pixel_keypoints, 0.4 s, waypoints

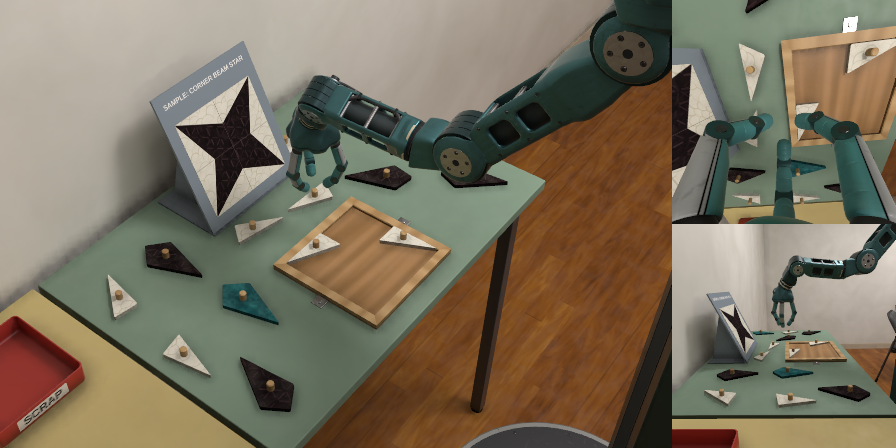R -40 -86 1756, 0 72 70, 27 67 -69, 31, tips 0 -24 153, 21 12 153, -21 12 153. Base. Camera 1290, 0 -72 -69

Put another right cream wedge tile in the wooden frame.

R475262506475330505478352507t500499500i500500500m500500500
